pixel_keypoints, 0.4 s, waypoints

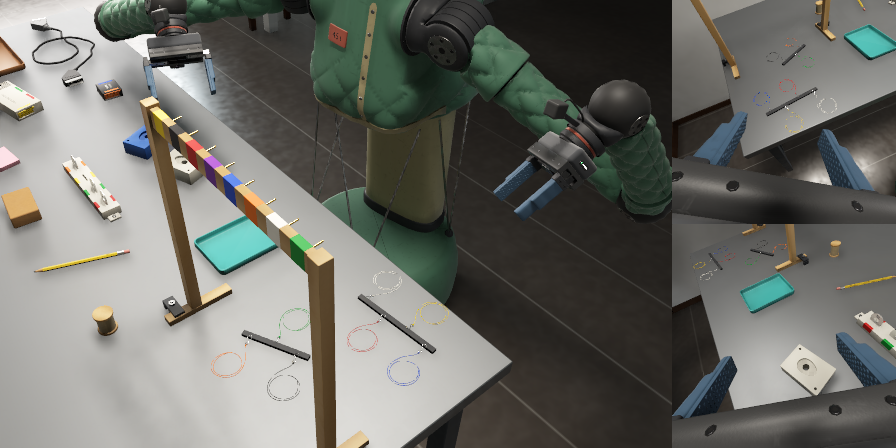R -320 -278 1375, 23 95 -21, -95 18 -25, 110. L 278 -36 1028, -73 67 16, -13 -37 92, 79. Camera 1658, -1 -75 -66

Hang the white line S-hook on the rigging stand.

R338225500379295500317307500 L628420581577494545589510607
